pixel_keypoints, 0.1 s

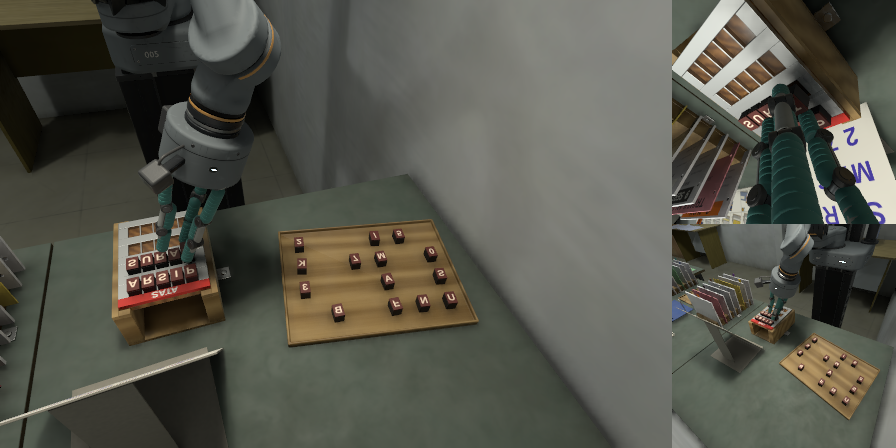R -224 27 584, -41 73 55, 84 7 53, 26. Camera 562, 5 -70 -71

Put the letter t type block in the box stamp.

R363432507329530508359531504
